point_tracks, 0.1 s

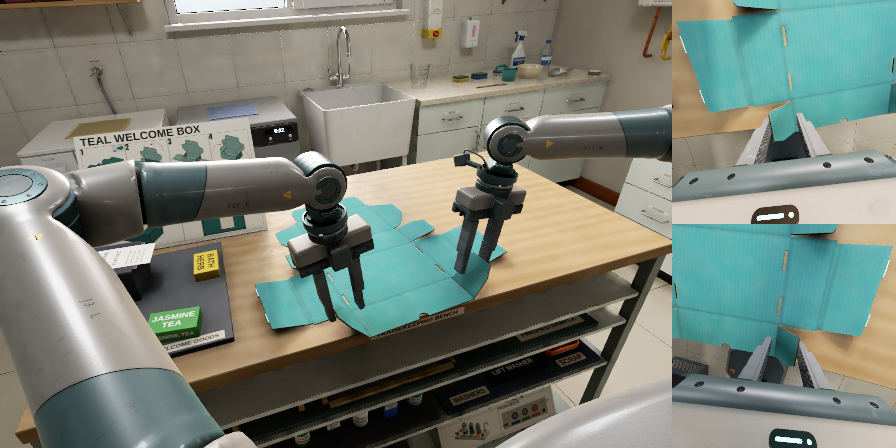R 276 82 795, -7 88 47, 92 -12 38, 46. L 16 149 705, 17 82 55, 90 -35 24, 46. Base. Camera 539, -5 -86 -51
0: (485.5, 210.2, 0.739)
1: (457.6, 265.7, 0.782)
2: (483.2, 260.5, 0.807)
10: (332.3, 254.2, 0.639)
11: (360.1, 298.4, 0.713)
12: (327.0, 313.1, 0.697)
base: (0.000, 0.000, 0.000)

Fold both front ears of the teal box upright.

0: (478.0, 206.3, 0.725)
1: (449.5, 262.8, 0.768)
2: (475.6, 257.9, 0.794)
10: (344.4, 243.7, 0.639)
11: (371.3, 288.8, 0.713)
12: (338.7, 303.3, 0.697)
